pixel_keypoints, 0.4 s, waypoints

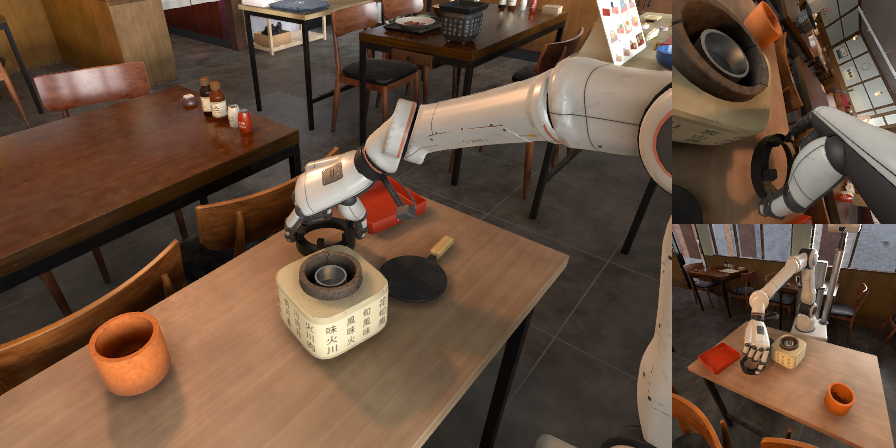R -21 18 908, -1 52 85, -100 5 -4, 78, tips 22 -1 177, 22 133 178, 9 64 89, -14 61 79, -31 60 72. Camera 585, -3 -82 -57

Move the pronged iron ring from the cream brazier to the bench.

R488469503509516504468519505t499526501i501472501m500500500r500500500l501500500
